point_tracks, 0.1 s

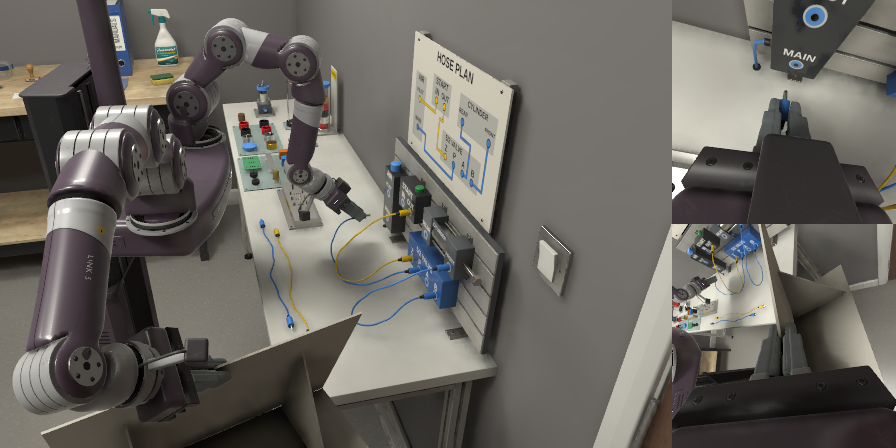R -155 192 730, 47 22 85, 38 82 -42, 7. L 61 -27 1528, 69 48 53, 29 49 -82, 13. Base. Camera 847, 0 -86 -51
0: (143.3, 372.8, 0.627)
1: (211.4, 362.3, 0.736)
2: (217.5, 381.9, 0.724)
10: (326.2, 189.9, 1.465)
11: (359.5, 215.8, 1.515)
12: (355.6, 210.0, 1.542)
base: (0.000, 0.000, 0.000)

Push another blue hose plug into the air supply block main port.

0: (143.3, 372.8, 0.627)
1: (212.1, 364.4, 0.734)
2: (216.8, 379.2, 0.725)
10: (332.9, 191.3, 1.474)
11: (365.4, 216.8, 1.526)
12: (363.3, 213.2, 1.542)
